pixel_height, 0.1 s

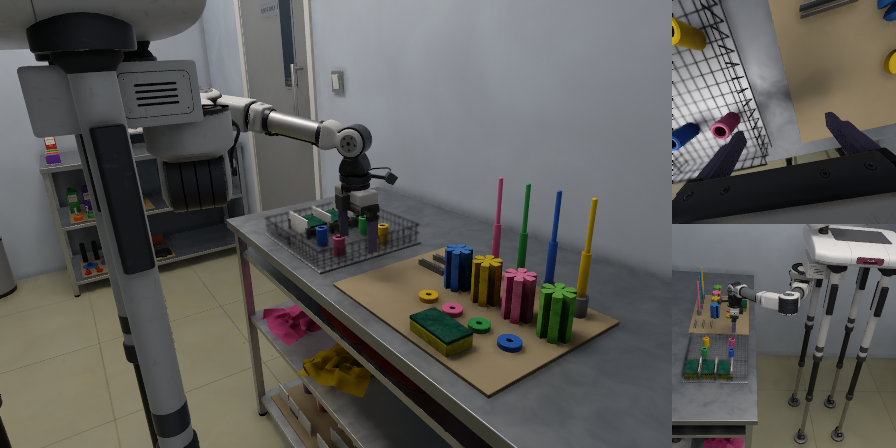R 31 383 972, 0 100 0, 50 0 -87, 110. Base. Camera 471, -2 33 94, 100 5 0

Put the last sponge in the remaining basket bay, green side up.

R369247088500501500500
